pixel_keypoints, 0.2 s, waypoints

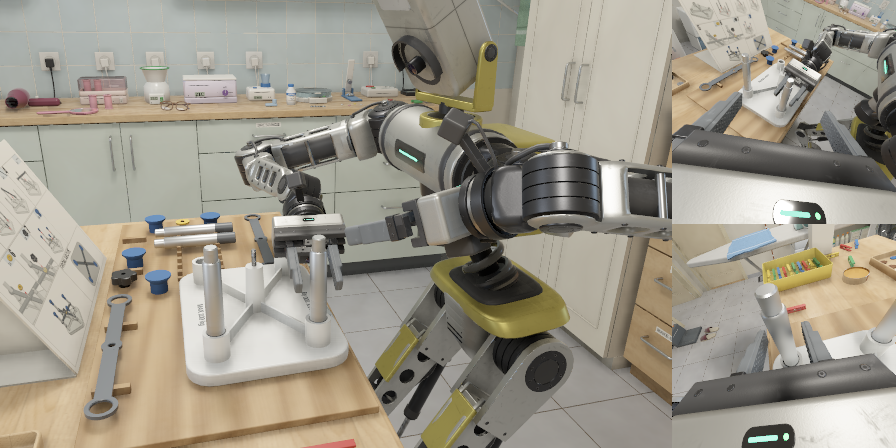R -26 83 829, 18 67 -72, -98 5 -19, 47. L 67 -1 658, -61 13 78, 75 -22 62, 110. Base. Camera 507, 2 -94 -35

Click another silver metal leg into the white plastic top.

R470499501504580502458585502 L640473500 B500500500
